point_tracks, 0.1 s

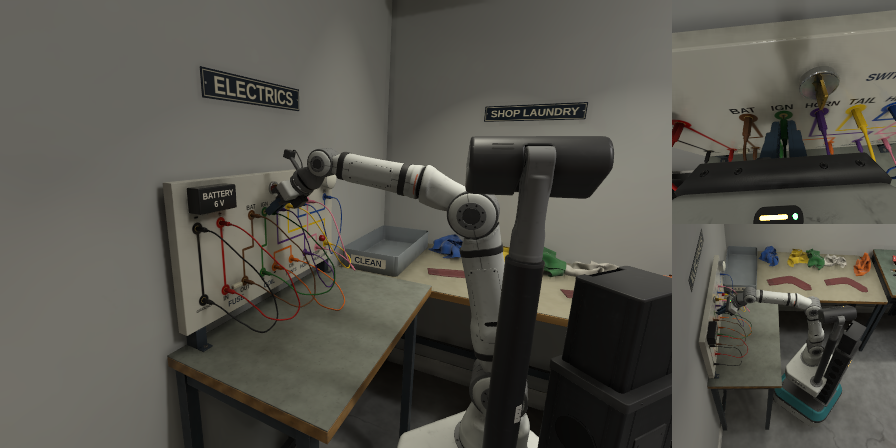R -182 -41 976, -69 51 52, 49 -20 85, 10. Base. Camera 492, 0 -97 -23
0: (297.9, 184.9, 0.914)
1: (268.0, 209.7, 0.963)
2: (274.9, 207.9, 0.988)
base: (0.000, 0.000, 0.000)

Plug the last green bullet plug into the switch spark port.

0: (294.3, 185.3, 0.921)
1: (265.9, 209.5, 0.974)
2: (270.6, 208.3, 0.991)
